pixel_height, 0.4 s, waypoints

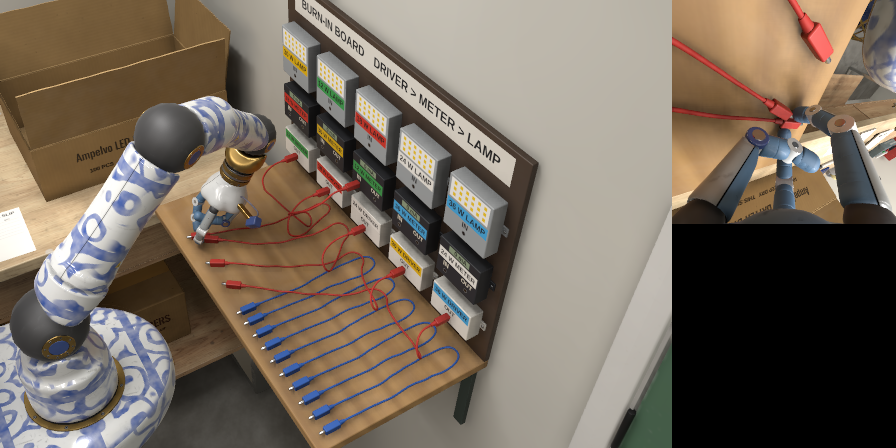R -240 1041 1081, -44 89 -9, -87 -45 -19, 29, tips 0 28 102, 17 10 147, -17 10 147. Base. Camera 1053, 1 68 73, 100 -2 0

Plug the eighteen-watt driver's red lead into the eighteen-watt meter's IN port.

R204232012500500500475i484490491m516490491 B500500500
